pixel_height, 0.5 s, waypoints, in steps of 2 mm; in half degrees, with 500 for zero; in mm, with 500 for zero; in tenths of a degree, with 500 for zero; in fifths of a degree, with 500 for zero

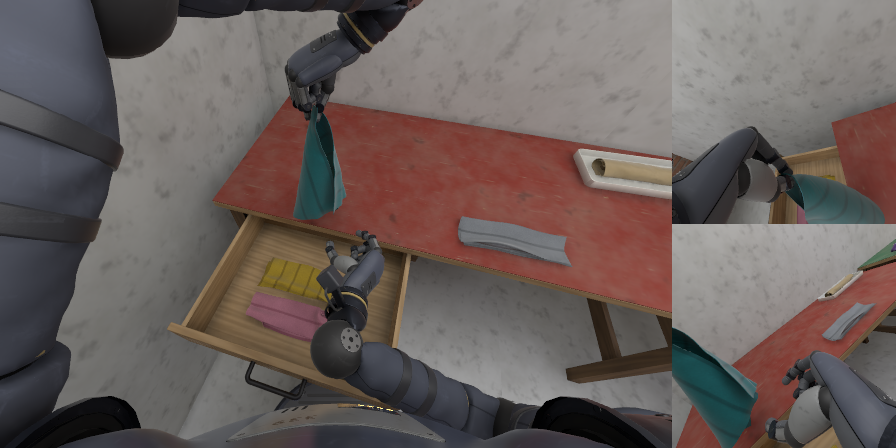R 21 460 290, -38 39 84, 91 -1 41, 32, tips 15 14 124, 15 79 125, 7 43 74, -10 40 66, -22 39 60. L -44 272 432, -10 100 0, 99 10 12, 0, tips 13 -39 125, 17 -50 125, 6 -45 62, -10 -43 56, -22 -42 51. Base. Head 0 54. Camera 1426, 0 81 58, 100 0 0

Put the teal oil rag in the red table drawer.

R343240483499502500501t500500500i500500500m500500500r500500500l501501499 L310115575501491497501t505471487i506528486m500501501r500500500l501501501 B500500500 E499500
